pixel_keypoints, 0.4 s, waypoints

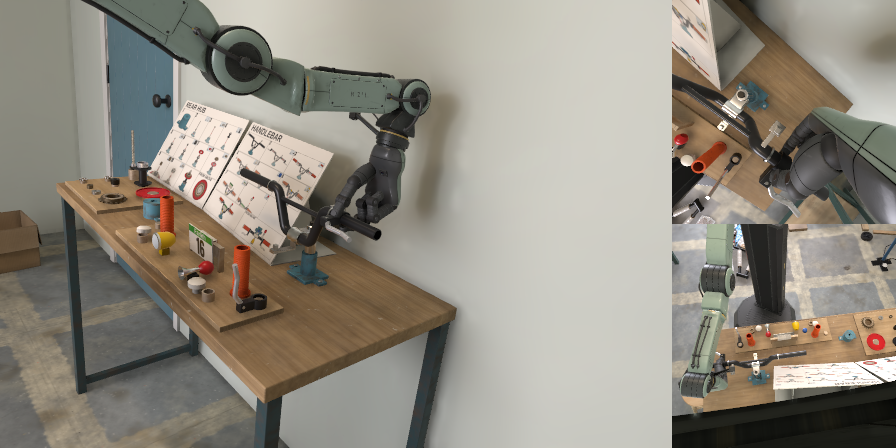R 14 -11 965, -66 66 -36, 34 69 64, 11, tips 21 35 148, 21 77 149, 8 54 76, -14 51 67. Base. Camera 498, 11 -94 -33

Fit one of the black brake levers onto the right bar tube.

R541431508502483512505493504t504532488i504473491m500500500r500500500 B500500500
